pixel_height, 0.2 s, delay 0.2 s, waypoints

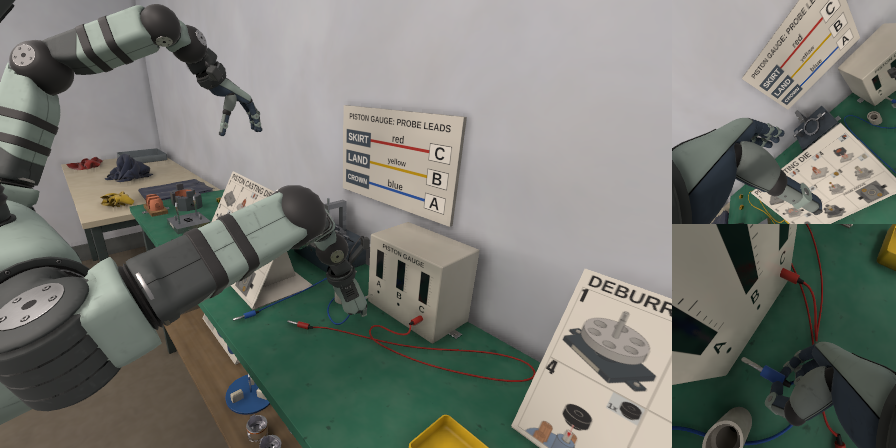R 49 528 774, 2 71 70, 44 63 -65, 2, tips 16 28 90, 16 48 92, 6 38 52, -9 37 47. L -223 120 886, 0 100 0, -68 0 -74, 81, tips 13 10 103, 18 -89 104, 3 -89 105, -11 -90 102. Base. Camera 570, 0 38 93, 100 0 0

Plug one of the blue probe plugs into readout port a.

R354302043500501500498t500509496i502490494m500500500r500499501 L240129450
